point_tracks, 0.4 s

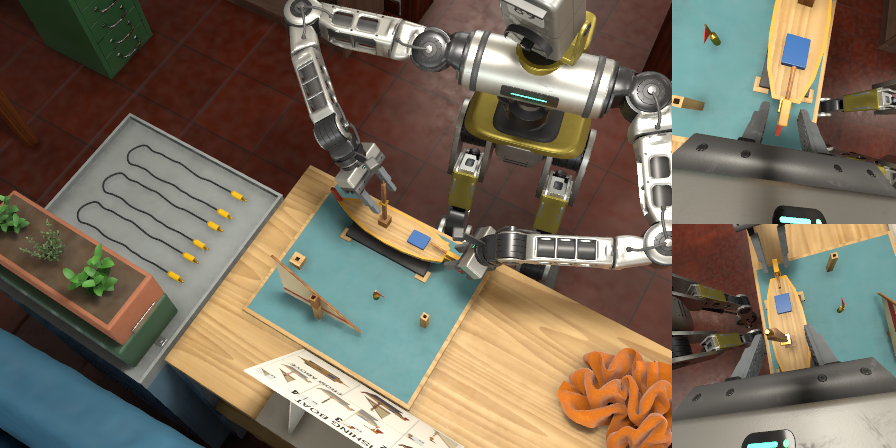R 105 -59 1697, 55 64 54, -54 76 -35, 55. L 272 75 1730, -41 13 90, 54 -76 35, 40. Base. Camera 1681, -8 -46 -88
0: (353.1, 159.9, 1.632)
1: (390.5, 183.8, 1.710)
2: (373.0, 209.2, 1.684)
10: (485.1, 251.0, 1.622)
11: (460.5, 245.9, 1.741)
12: (447.9, 266.3, 1.720)
base: (0.000, 0.000, 0.000)

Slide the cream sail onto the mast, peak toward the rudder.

0: (349.4, 154.2, 1.623)
1: (387.1, 178.8, 1.701)
2: (369.2, 204.1, 1.674)
10: (486.2, 250.8, 1.620)
11: (461.5, 245.8, 1.739)
12: (448.9, 266.3, 1.717)
